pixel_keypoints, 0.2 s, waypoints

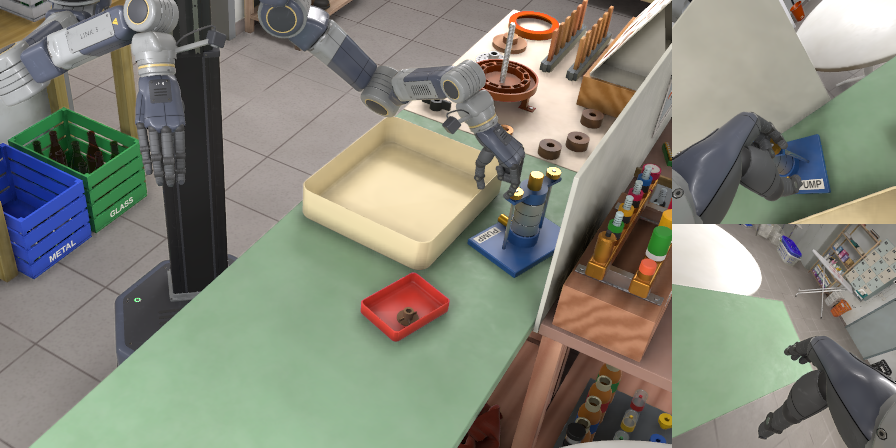R -270 -112 1491, -5 77 64, 21 63 -75, 96, tips 15 -12 123, 21 106 124, 4 106 125, -13 107 122, -28 104 102. L 329 -72 1831, -5 77 63, -85 -36 37, 28, tips 15 -15 124, 16 -72 125, 7 -44 74, -10 -40 66, -22 -39 60. Base. Camera 1268, 5 -77 -64

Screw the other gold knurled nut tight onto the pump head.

R335306500336369500342428500 L676379496653444497678458495t500501500i499496500m500500500r500500500l500500500 B500500500
